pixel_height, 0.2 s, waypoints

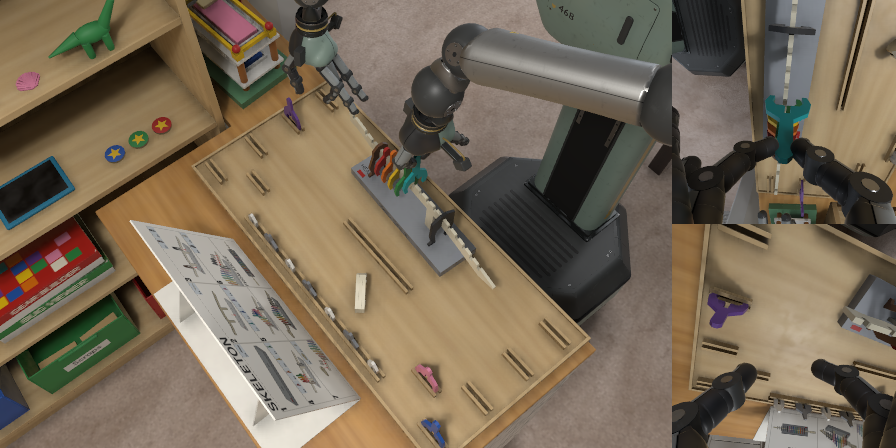R -101 1085 878, -6 98 -21, 89 -5 -45, 44, tips 0 -32 145, 23 100 131, 0 30 146, -23 102 129. L 94 1028 678, -6 98 16, -82 5 -58, 8, tips 0 14 144, 23 -87 141, 0 -12 146, -23 -77 145. Base. Camera 1258, -5 88 47, 100 5 0

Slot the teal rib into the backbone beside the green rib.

R298086158498530502501t500500500i500504497m500500500r500500501 L416158212501502501492t500488495i500500500m500517492r500500500 B500500500
